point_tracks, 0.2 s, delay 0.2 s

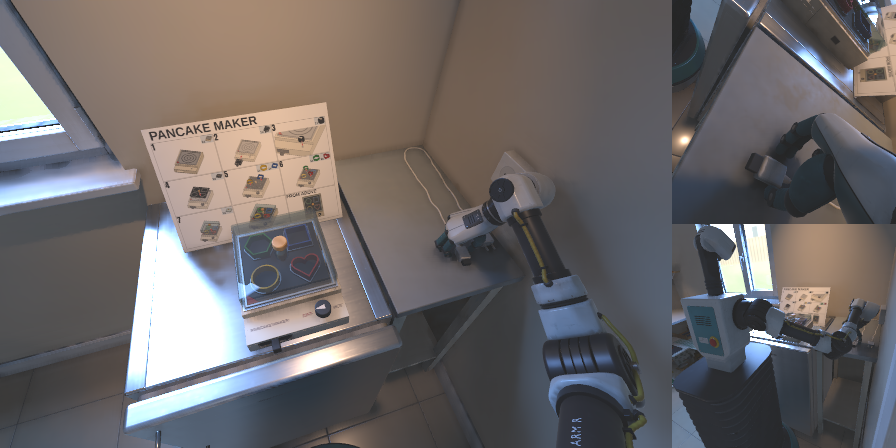R 308 64 773, 17 51 84, -98 14 11, 41, tips 15 18 125, 23 72 125, 7 75 125, -10 40 66, -21 39 59. Base. Camera 1503, 0 -64 -77
0: (467.2, 224.2, 0.671)
1: (470.7, 247.0, 0.769)
2: (445.6, 250.2, 0.776)
3: (0.015, 0.018, 0.125)
4: (0.023, 0.072, 0.125)
5: (0.007, 0.075, 0.125)
6: (-0.010, 0.040, 0.066)
7: (-0.021, 0.039, 0.059)
base: (0.000, 0.000, 0.000)

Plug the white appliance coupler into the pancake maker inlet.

0: (454.9, 223.0, 0.675)
1: (459.4, 249.5, 0.769)
2: (433.2, 250.9, 0.777)
3: (0.016, 0.017, 0.124)
4: (0.024, 0.077, 0.125)
6: (-0.010, 0.040, 0.065)
7: (-0.021, 0.039, 0.060)
